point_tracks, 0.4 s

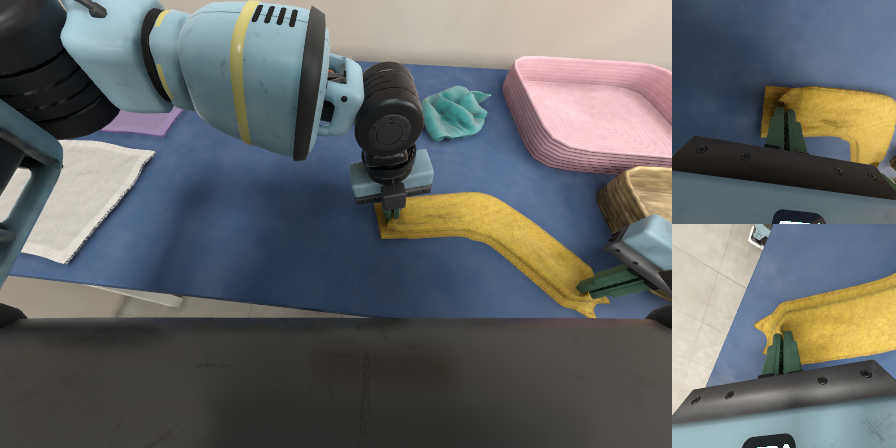R 399 100 348, -11 54 84, -60 -71 38, 2. L 104 -23 418, 24 47 85, 97 -15 -19, 3. Base. Head 0 61. Camera 376, 0 -48 -88
0: (706.6, 255.2, 0.248)
1: (598.8, 293.3, 0.344)
2: (584.1, 281.7, 0.353)
10: (388.0, 166.5, 0.317)
11: (397.1, 209.6, 0.416)
12: (384.5, 211.6, 0.420)
base: (0.000, 0.000, 0.000)
head: (0.001, 1.066)

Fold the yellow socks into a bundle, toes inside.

0: (710.4, 259.4, 0.247)
1: (606.9, 303.6, 0.338)
2: (581.1, 283.4, 0.352)
10: (381.3, 169.7, 0.314)
11: (395.7, 211.6, 0.412)
12: (375.9, 214.8, 0.419)
